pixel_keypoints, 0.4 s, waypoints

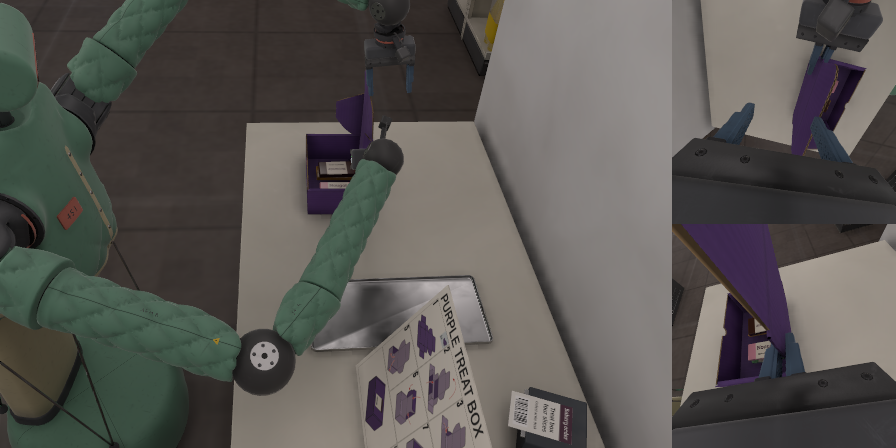R 82 -162 1502, -10 -11 99, 100 -3 9, 7. L 128 -323 1431, 7 71 70, -100 9 1, 79. Base. Camera 1103, 5 -71 -71

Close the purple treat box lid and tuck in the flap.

R539402500528402501536402500 L533239509513310509556305508 B500500500
